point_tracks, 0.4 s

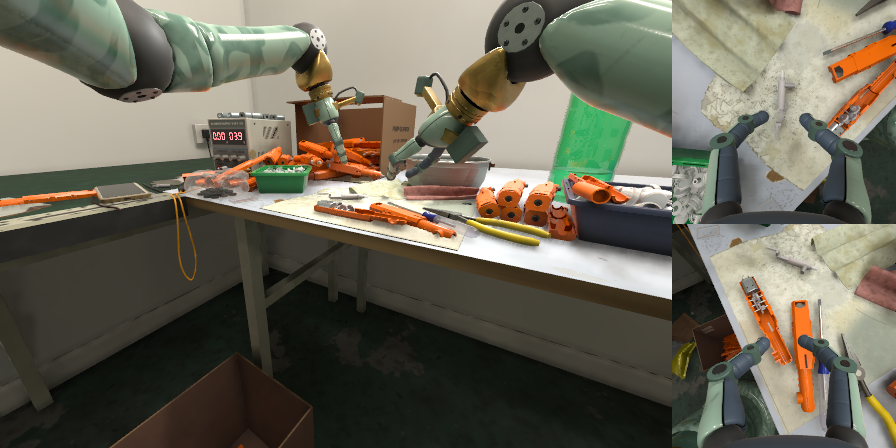R 85 -65 337, -38 46 80, 85 -17 51, 22, tips 0 -17 96, 0 16 97. L 12 -117 465, 34 88 32, 6 32 -94, 24, tips 0 18 96, 0 -17 97. Head 32 19. Camera 122, 0 -94 -33
0: (478.3, 91.0, 0.241)
1: (389.3, 173.6, 0.327)
2: (412.9, 171.0, 0.348)
3: (0.000, -0.017, 0.096)
4: (0.000, 0.016, 0.097)
10: (316.9, 84.2, 0.426)
11: (342.7, 157.4, 0.444)
12: (340.6, 155.3, 0.486)
13: (0.000, 0.018, 0.096)
14: (0.000, -0.017, 0.097)
head: (0.552, 0.334)

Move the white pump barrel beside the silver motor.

0: (476.5, 104.7, 0.244)
1: (388.6, 182.6, 0.330)
2: (412.1, 179.5, 0.351)
10: (317.1, 91.9, 0.429)
11: (342.7, 164.4, 0.447)
12: (340.5, 161.6, 0.489)
